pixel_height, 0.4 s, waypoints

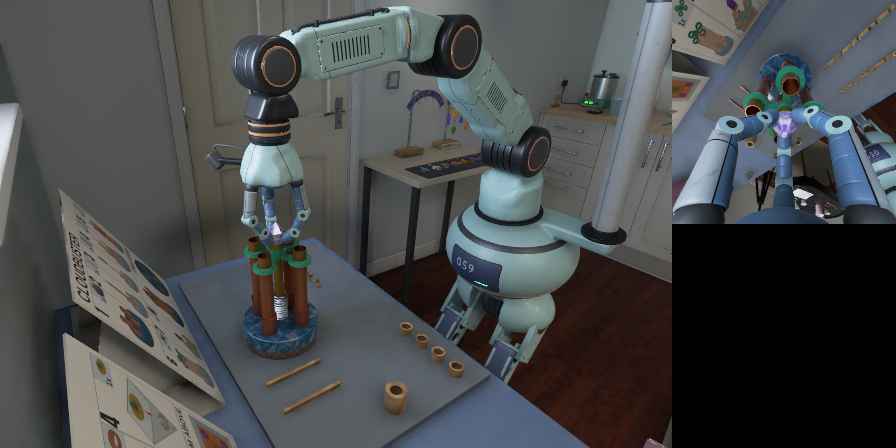R -93 294 583, 0 100 -1, 66 1 75, 17, tips 0 -15 147, 15 9 146, -15 9 146. Base. Camera 509, 1 43 90, 100 -1 0

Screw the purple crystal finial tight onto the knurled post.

R275232216500500500502t500498500i502502500m498502500
